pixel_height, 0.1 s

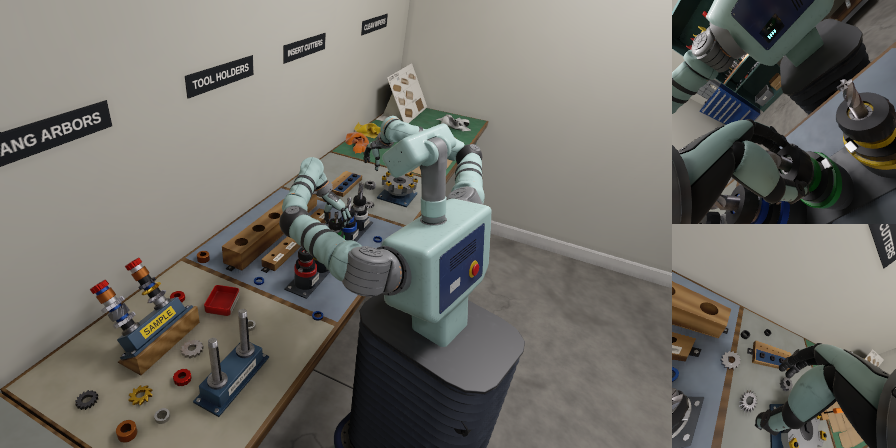R 182 767 1613, 0 100 0, -44 0 90, 58, tips 13 4 104, 20 74 106, 5 74 105. L 49 872 1345, 1 100 0, -95 1 31, 42, tips 13 -11 104, 21 -66 105, 5 -66 105. Base. Camera 1002, 3 55 84, 100 -6 0

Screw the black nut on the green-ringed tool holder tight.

R371163235500500500499t499500500i500500500m500500501 L335222130500504501485t500479496i499510498m500510498 B500500500
